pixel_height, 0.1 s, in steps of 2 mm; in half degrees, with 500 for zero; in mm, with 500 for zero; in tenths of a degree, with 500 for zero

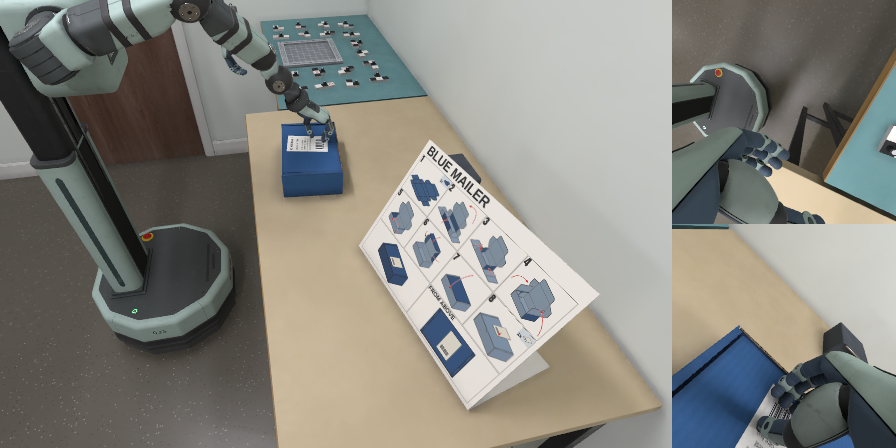R -47 643 997, -2 100 7, 100 2 2, 20, tips 12 23 104, 17 56 105, 4 55 105, -10 56 102. L -293 589 1354, 82 55 -15, 56 -82 11, 60, tips 12 -3 105, 18 -76 105, 3 -75 106, -11 -76 102. Base. Camera 1511, 1 71 70, 100 -1 0

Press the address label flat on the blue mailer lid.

R317134433500500500501t500500500i500499499m500501500r500500500 L248061461t500500500i500500500m500500500r500500500 B500500500
